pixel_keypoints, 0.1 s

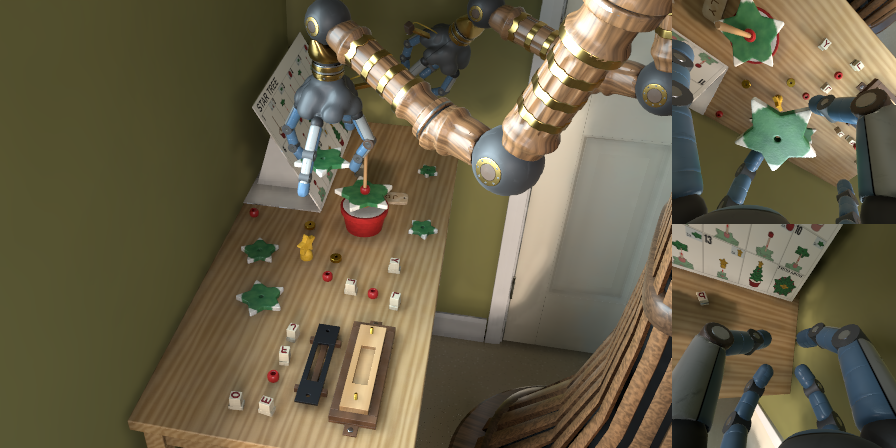R 196 -361 1820, -45 36 82, 69 -45 58, 51, tips 0 -35 179, 35 0 179, 0 35 179, -35 0 179. L -16 -130 1467, -1 80 60, 94 21 -27, 89, tips 0 54 179, 132 0 168, 0 -54 179, -131 0 168. Base. Camera 1034, 0 -80 -60

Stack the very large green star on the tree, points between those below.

R606240500568289499588272501t500499500i500500499m500500500r500500500 L508294515531379518486369512t500497499i500500500m500504499r500500500 B500500500
